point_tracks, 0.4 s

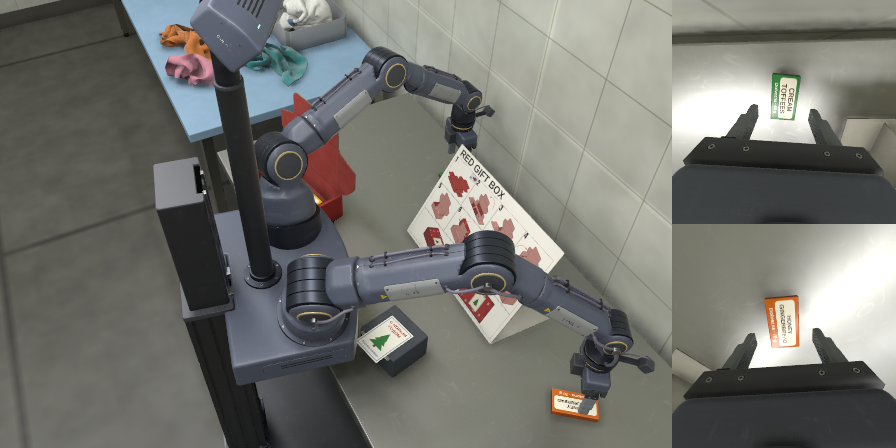R 535 360 1388, 4 69 72, -22 71 -67, 81. L 365 -198 1925, 3 69 72, 32 68 -66, 73. Base. Camera 2127, -3 -69 -72
0: (596.6, 359.5, 1.301)
1: (581.4, 369.2, 1.421)
2: (583.1, 410.4, 1.354)
10: (461.0, 125.2, 1.838)
11: (463.6, 166.7, 1.895)
12: (450.0, 147.8, 1.956)
base: (0.000, 0.000, 0.000)

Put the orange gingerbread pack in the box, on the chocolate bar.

0: (592.3, 367.8, 1.324)
1: (577.7, 376.7, 1.445)
2: (579.0, 417.5, 1.377)
10: (460.3, 134.4, 1.861)
11: (462.7, 175.2, 1.917)
12: (449.5, 156.2, 1.979)
